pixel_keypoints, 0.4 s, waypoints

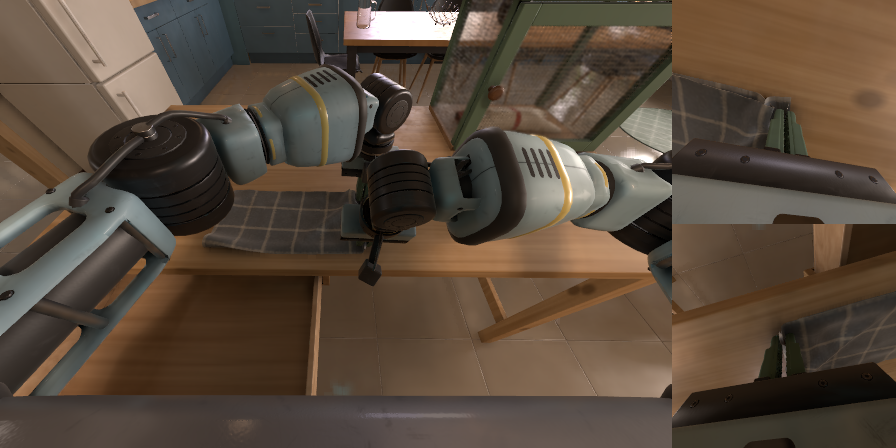R 57 33 449, -7 33 94, -100 -5 -5, 7. L 62 -69 527, -6 59 80, 100 4 4, 4. Base. Head 0 52. Camera 1189, 0 -62 -79

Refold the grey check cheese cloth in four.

R541493508532524505522523506 L534393511530457508518457507 B500500500
